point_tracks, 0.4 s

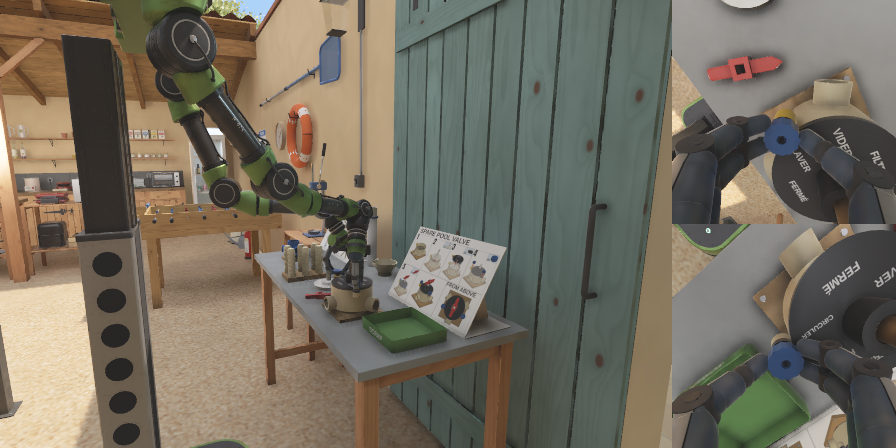R 68 195 1236, 2 97 25, 15 -25 96, 23, tips 0 -21 145, 12 20 146, -12 19 147. L 7 171 1385, -7 98 18, 98 11 -19, 23, tips 0 21 145, 12 -20 146, -12 -20 147. Base. Camera 1329, -1 -99 -17
0: (355.3, 247.4, 1.207)
1: (354.8, 284.6, 1.215)
2: (356.2, 279.4, 1.257)
3: (0.000, -0.021, 0.145)
4: (0.012, 0.020, 0.146)
5: (-0.012, 0.019, 0.147)
10: (339.2, 237.5, 1.363)
11: (342.5, 269.9, 1.381)
12: (331.1, 268.4, 1.389)
13: (0.000, 0.021, 0.145)
14: (0.012, -0.020, 0.146)
15: (-0.012, -0.020, 0.147)
base: (0.000, 0.000, 0.000)

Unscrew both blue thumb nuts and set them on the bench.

0: (353.0, 247.3, 1.211)
1: (349.2, 284.5, 1.221)
2: (361.2, 279.9, 1.253)
3: (0.000, -0.025, 0.145)
4: (0.012, 0.024, 0.146)
5: (-0.012, 0.024, 0.147)
10: (338.0, 237.9, 1.356)
11: (341.0, 271.5, 1.363)
12: (332.2, 266.7, 1.407)
13: (0.000, 0.028, 0.145)
14: (0.012, -0.026, 0.146)
15: (-0.012, -0.027, 0.147)
